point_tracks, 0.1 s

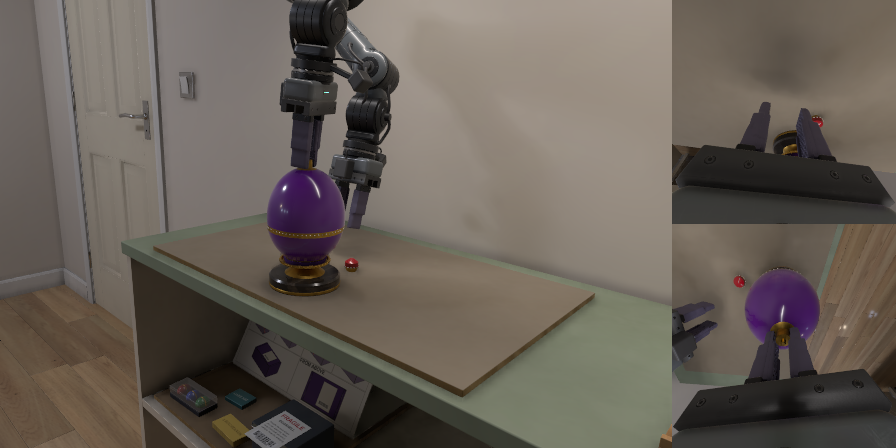R -51 -104 832, -12 95 29, -41 22 -89, 17. L 19 -8 1019, -20 98 7, 72 19 -67, 36. Base. Camera 335, 2 -97 -26
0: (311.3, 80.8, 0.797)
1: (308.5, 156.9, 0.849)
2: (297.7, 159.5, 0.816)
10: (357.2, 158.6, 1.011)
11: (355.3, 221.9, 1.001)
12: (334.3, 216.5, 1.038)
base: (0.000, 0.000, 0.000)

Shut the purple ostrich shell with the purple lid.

0: (311.2, 80.9, 0.797)
1: (310.6, 156.4, 0.856)
2: (295.3, 160.1, 0.809)
10: (357.1, 158.7, 1.011)
11: (355.3, 222.0, 1.000)
12: (334.3, 216.5, 1.038)
